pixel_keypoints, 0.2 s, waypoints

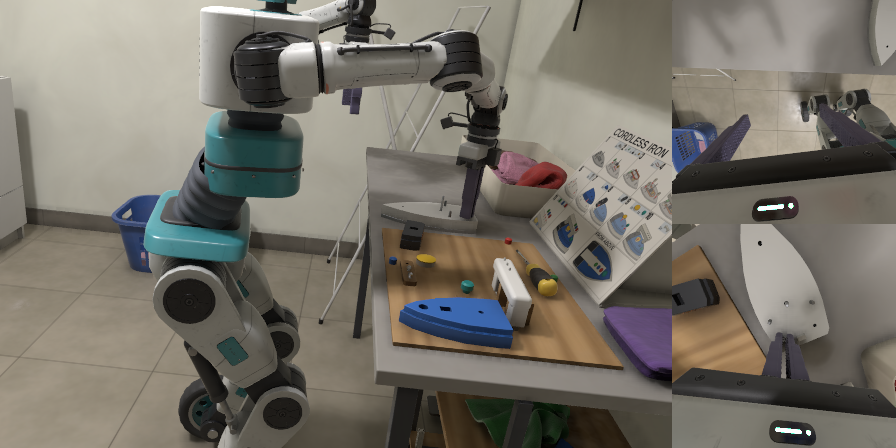R 304 -27 1280, -10 93 36, 58 -24 78, 7. L 39 -326 1515, -10 93 36, 14 37 -92, 128. Base. Camera 451, 10 -93 -36

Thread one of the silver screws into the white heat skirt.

R639406500626481505633480496 L518254500 B500500500
